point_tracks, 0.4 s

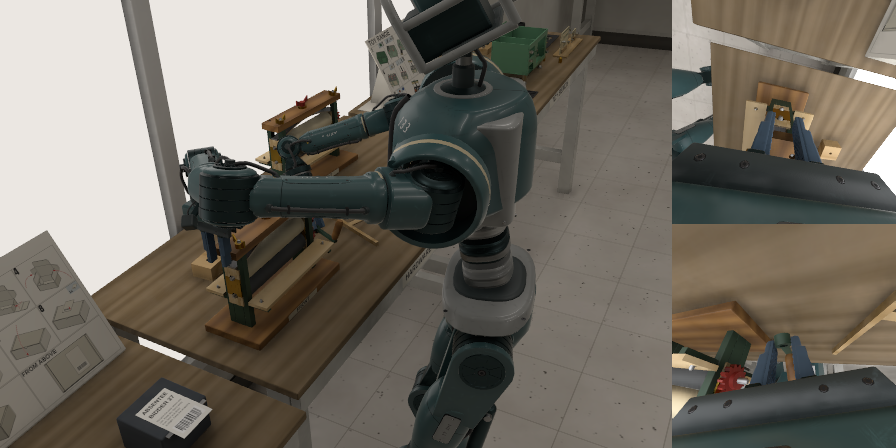R -51 2 1805, 32 95 -5, 62 -18 76, 21. L -235 68 1413, 6 86 51, -86 -22 46, 25. Base. Camera 986, -5 -86 -51
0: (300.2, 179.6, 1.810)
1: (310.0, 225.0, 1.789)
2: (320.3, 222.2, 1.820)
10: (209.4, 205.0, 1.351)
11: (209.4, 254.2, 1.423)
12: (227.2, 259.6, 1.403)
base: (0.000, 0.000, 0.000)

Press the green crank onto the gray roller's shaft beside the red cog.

0: (311.9, 175.2, 1.798)
1: (316.4, 221.3, 1.778)
2: (317.7, 221.9, 1.798)
10: (209.5, 204.9, 1.351)
11: (209.5, 254.1, 1.423)
12: (227.3, 259.5, 1.403)
